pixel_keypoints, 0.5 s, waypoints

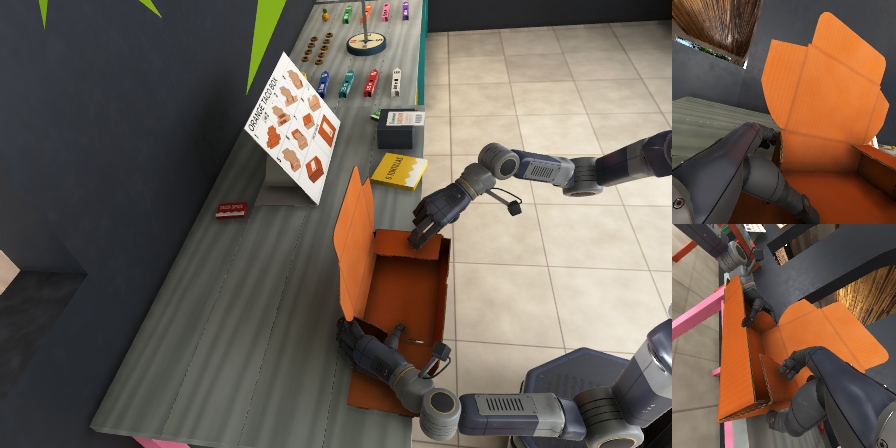R 203 32 1062, -43 62 65, -67 27 -70, 54, tips 15 13 124, 24 82 125, 7 81 125, -10 40 66, -22 39 59. L 75 214 976, -1 -36 93, 95 27 12, 96, tips 27 16 121, 21 -100 126, 4 -107 125, -13 -107 122, -28 -105 102. Base. Camera 874, -12 -70 -70

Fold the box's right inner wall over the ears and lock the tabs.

R614468508598517505570519512t500496500i499506500m500504500r500500500l500500500 L540703506559661506509640506t484506497i500505501m500501500r500500500l500500500 B500500500
